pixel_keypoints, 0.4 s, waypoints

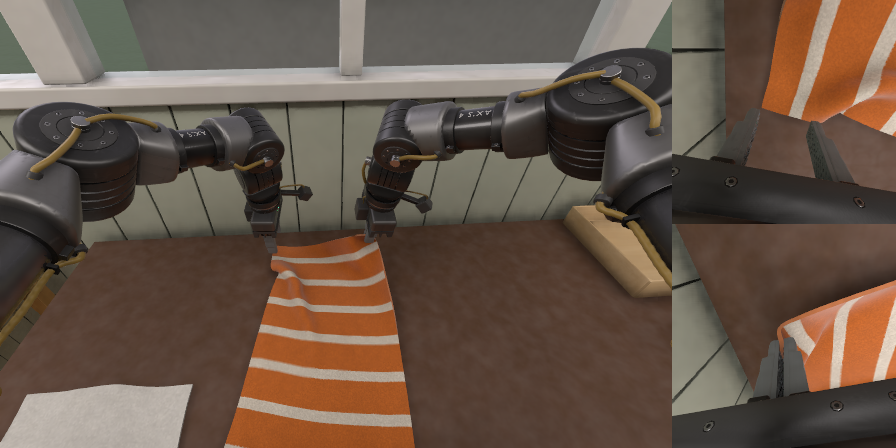R 75 27 707, -10 60 79, 9 80 -60, 3. L -147 34 742, 0 65 76, -1 76 -65, 50. Base. Head -2 41. Camera 583, 0 -75 -66

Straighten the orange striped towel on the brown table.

R543464500531512497533520503 L439483584443552559447522563 B500500500 E500500
